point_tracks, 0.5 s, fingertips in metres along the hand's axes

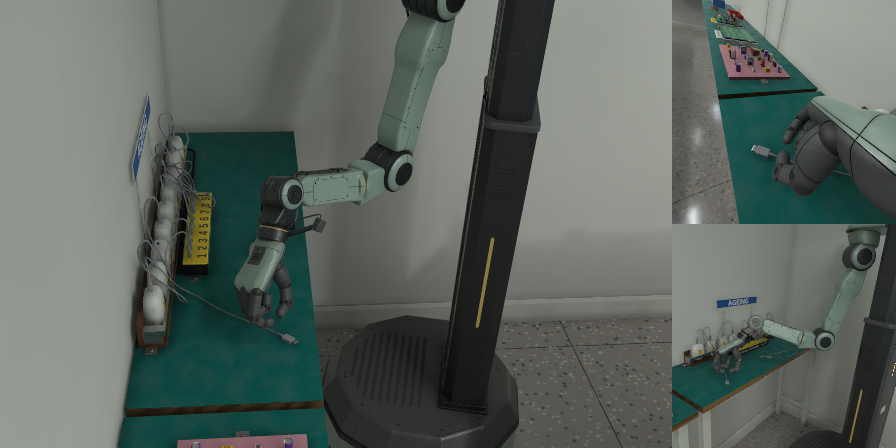R -123 198 1634, 22 91 36, -62 41 -66, 5, tips 22 39 129, 24 74 130, 8 52 90, -13 48 80. Base. Camera 1114, 4 -83 -56
0: (259.4, 268.4, 1.591)
1: (278.5, 317.8, 1.642)
2: (270.3, 323.8, 1.626)
3 thumb: (0.022, 0.039, 0.129)
4 index: (0.024, 0.074, 0.130)
5 middle: (0.008, 0.052, 0.090)
6 ring: (-0.013, 0.048, 0.080)
base: (0.000, 0.000, 0.000)

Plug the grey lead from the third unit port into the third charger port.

0: (259.0, 269.8, 1.593)
1: (279.3, 319.3, 1.642)
2: (271.1, 325.3, 1.626)
4 index: (0.024, 0.075, 0.130)
